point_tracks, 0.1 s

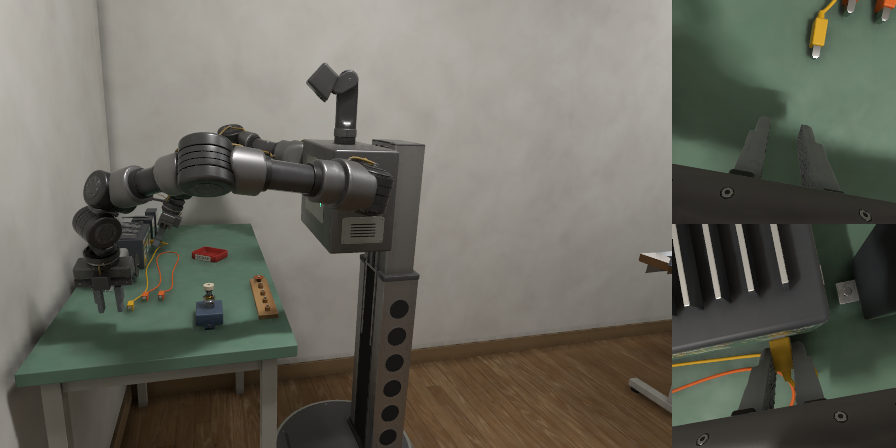R -631 63 1538, -44 89 11, -29 -25 92, 17. L -513 187 997, -11 87 48, 97 -1 24, 28. Base. Camera 1362, 5 -97 -25
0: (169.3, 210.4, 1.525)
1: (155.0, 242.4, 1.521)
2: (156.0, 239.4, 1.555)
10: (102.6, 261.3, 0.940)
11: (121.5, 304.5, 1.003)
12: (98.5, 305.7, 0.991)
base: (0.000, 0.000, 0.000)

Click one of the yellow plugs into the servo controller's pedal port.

0: (167.0, 210.8, 1.523)
1: (152.4, 242.0, 1.526)
2: (153.0, 240.3, 1.545)
10: (100.9, 262.4, 0.940)
11: (120.4, 305.3, 1.003)
12: (97.4, 306.7, 0.991)
base: (0.000, 0.000, 0.001)
